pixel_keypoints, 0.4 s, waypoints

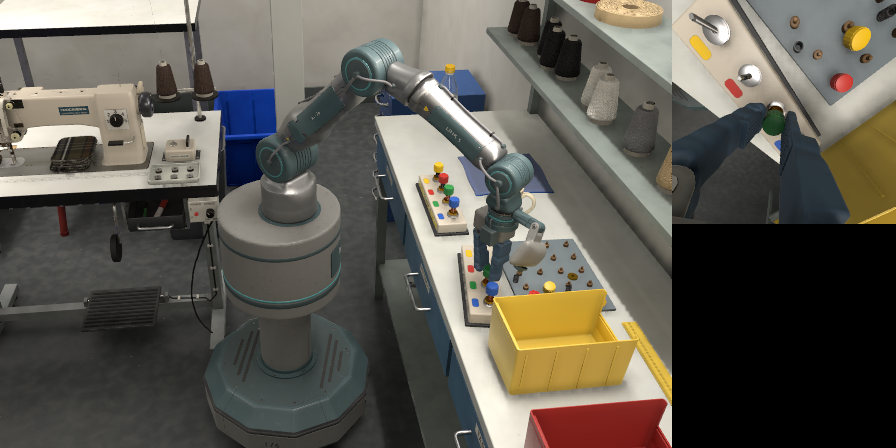R 346 110 1526, 0 83 55, 58 45 -68, 24. Camera 1025, 0 -83 -56

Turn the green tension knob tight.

R662505499646562502666583496
